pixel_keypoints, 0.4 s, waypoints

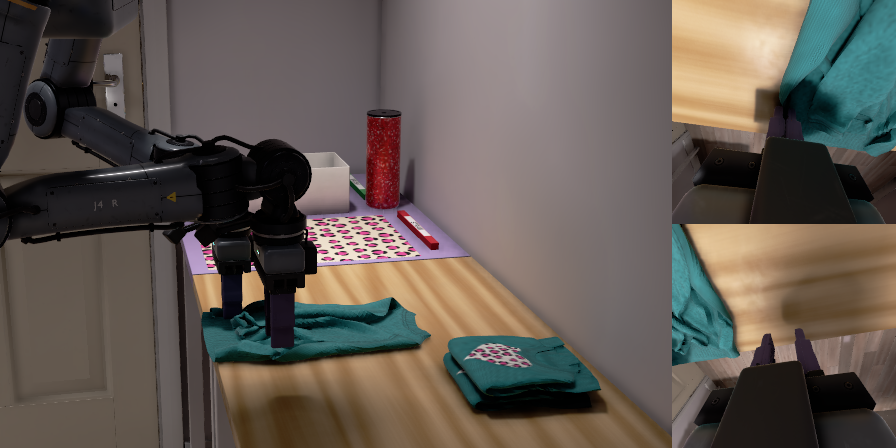R -72 136 1318, 0 96 28, 22 27 -94, 32. L -160 131 1606, -1 96 27, 21 27 -94, 5. Base. Camera 595, 1 -96 -28

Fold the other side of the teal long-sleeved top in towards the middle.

R442524500 L394517500396631502395624499 B500500500
